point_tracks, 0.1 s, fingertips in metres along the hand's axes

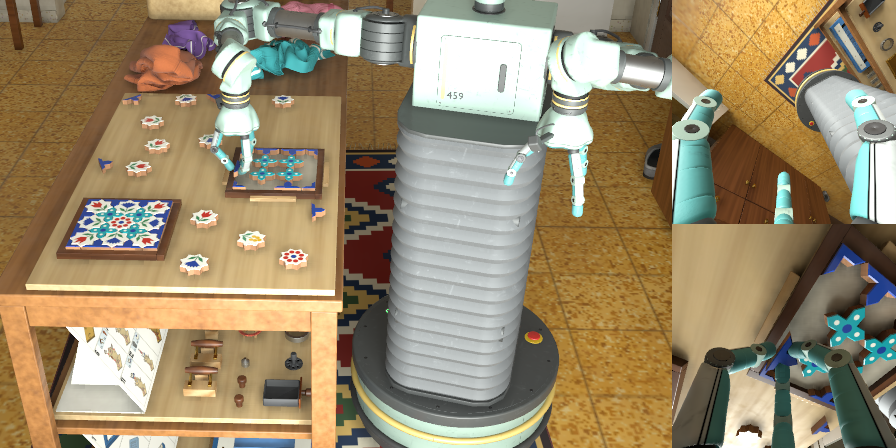R -214 -130 1982, -1 84 54, 100 2 -1, 17, tips 0 -19 145, 14 6 146, -15 6 146. L 389 -69 1583, -1 84 54, -96 -16 23, 142, tips 0 82 147, 71 -41 147, -71 -41 147. Base. Camera 1018, 1 -84 -54
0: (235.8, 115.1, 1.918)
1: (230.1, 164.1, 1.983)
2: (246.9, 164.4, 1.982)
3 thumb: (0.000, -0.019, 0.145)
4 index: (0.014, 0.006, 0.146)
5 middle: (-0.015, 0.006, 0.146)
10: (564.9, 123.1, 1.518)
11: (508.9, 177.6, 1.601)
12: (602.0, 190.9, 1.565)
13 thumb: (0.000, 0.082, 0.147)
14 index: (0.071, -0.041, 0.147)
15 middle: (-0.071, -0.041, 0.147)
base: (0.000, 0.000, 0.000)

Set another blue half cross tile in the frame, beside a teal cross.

0: (235.9, 115.1, 1.918)
1: (233.0, 164.1, 1.983)
2: (244.0, 164.4, 1.982)
3 thumb: (0.000, -0.025, 0.146)
4 index: (0.008, 0.005, 0.144)
5 middle: (-0.008, 0.006, 0.144)
10: (565.1, 123.1, 1.518)
11: (508.9, 177.6, 1.601)
12: (602.1, 191.1, 1.565)
